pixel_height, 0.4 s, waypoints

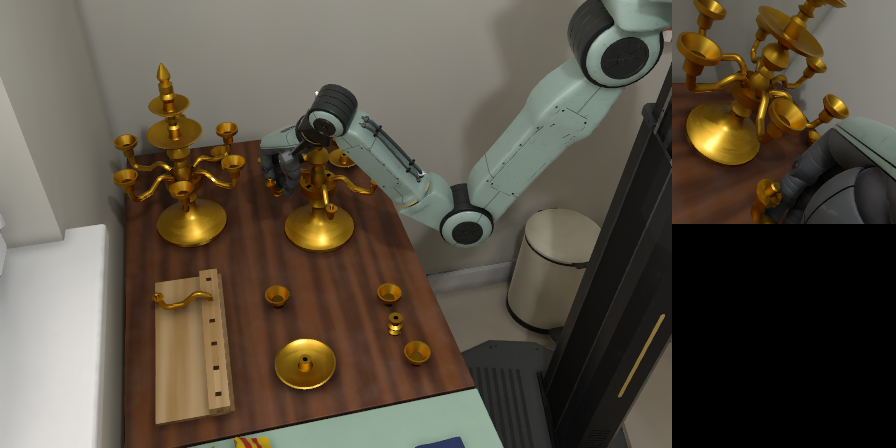R -102 835 1020, 0 100 0, -68 0 73, 6, tips 20 43 148, 30 69 150, 8 68 149, -13 51 67. Base. Camera 1009, 0 68 74, 100 0 0

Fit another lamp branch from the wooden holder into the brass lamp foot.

R283186173500500500494t503522492i499489496m499489495r500499500 B500500500
